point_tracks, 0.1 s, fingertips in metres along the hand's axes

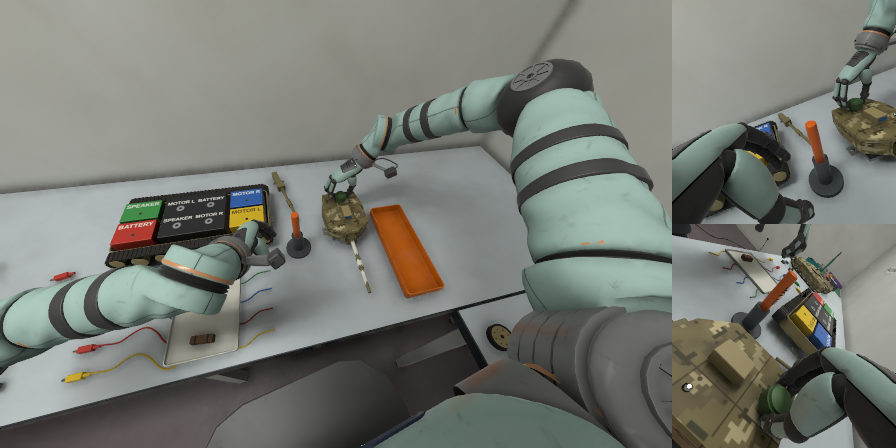R 13 -81 642, -7 61 79, -97 14 -19, 25, tips 12 20 105, 17 58 105, 3 56 105. L -126 46 453, 34 37 87, 38 79 -48, 46, tips 12 -10 104, 18 -69 105, 3 -69 105. Base. Head -22 43. Camera 1321, 6 -61 -79
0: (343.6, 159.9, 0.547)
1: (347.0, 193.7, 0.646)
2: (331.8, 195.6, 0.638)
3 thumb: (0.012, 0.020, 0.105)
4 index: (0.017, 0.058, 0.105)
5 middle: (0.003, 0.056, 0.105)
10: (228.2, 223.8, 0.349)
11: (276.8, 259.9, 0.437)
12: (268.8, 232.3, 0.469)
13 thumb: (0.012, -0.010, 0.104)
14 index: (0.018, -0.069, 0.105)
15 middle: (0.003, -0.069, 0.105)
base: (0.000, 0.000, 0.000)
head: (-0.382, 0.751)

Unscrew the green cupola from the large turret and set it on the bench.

0: (343.2, 160.3, 0.547)
1: (343.5, 193.4, 0.647)
2: (335.0, 197.1, 0.636)
3 thumb: (0.015, 0.036, 0.101)
4 index: (0.017, 0.050, 0.103)
5 middle: (0.004, 0.053, 0.104)
10: (227.3, 224.6, 0.349)
11: (276.1, 260.5, 0.437)
12: (268.2, 233.0, 0.469)
